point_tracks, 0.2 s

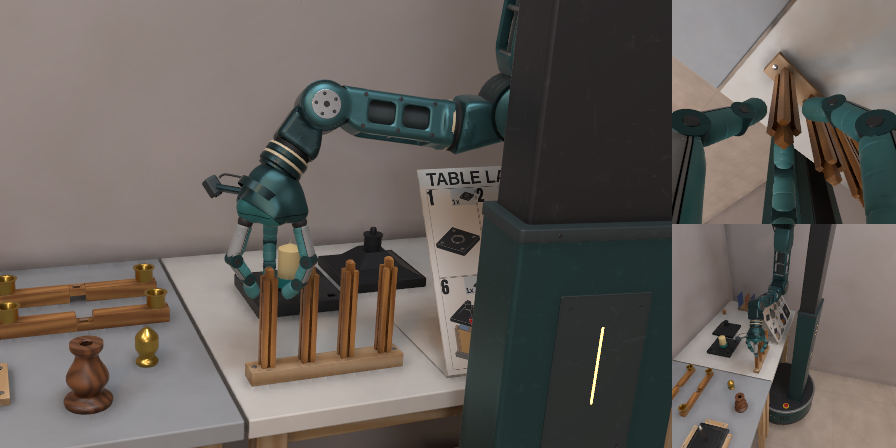R -88 79 1184, -5 95 30, 81 -14 57, 35, tips 0 -25 153, 23 13 153, -23 13 153. Base. Camera 1350, 5 -95 -31
0: (271.7, 195.7, 1.148)
1: (251.2, 286.1, 1.169)
2: (286.6, 278.8, 1.200)
3: (0.000, -0.025, 0.153)
4: (0.023, 0.013, 0.153)
5: (-0.023, 0.013, 0.153)
base: (0.000, 0.000, 0.000)

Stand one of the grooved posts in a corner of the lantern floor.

0: (271.6, 195.7, 1.148)
1: (254.3, 285.4, 1.171)
2: (283.5, 279.4, 1.197)
3: (0.000, -0.019, 0.152)
4: (0.018, 0.010, 0.153)
5: (-0.018, 0.011, 0.153)
